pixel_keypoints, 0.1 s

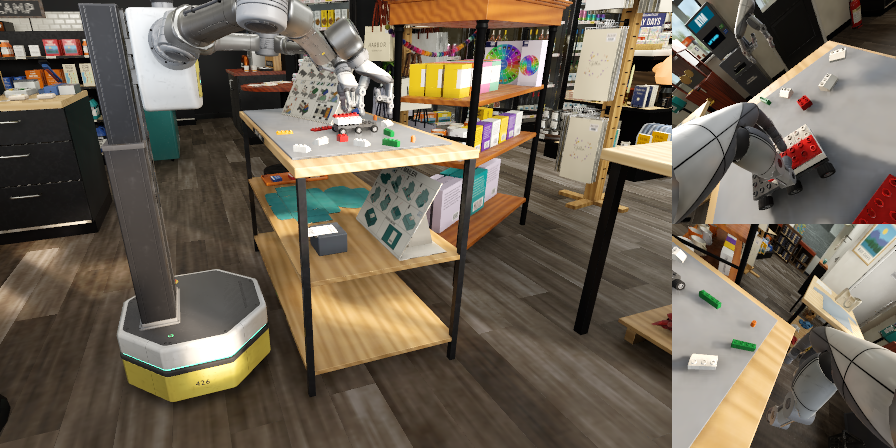R 118 -337 1275, 1 92 39, 95 -14 29, 50, tips 11 6 133, 17 96 135, 7 47 80, -11 44 71. L 39 -431 1650, 2 92 38, -37 -35 86, 1, tips 18 -38 122, 19 -64 124, 7 -46 80, -11 -44 71. Base. Camera 1167, -2 -92 -38

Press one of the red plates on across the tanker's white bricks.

R539266500529331501548329499t500500500i500500500m500500500r500500500 L509283500508331497509332503t500497499i500503500m500499499r500500500 B500500500
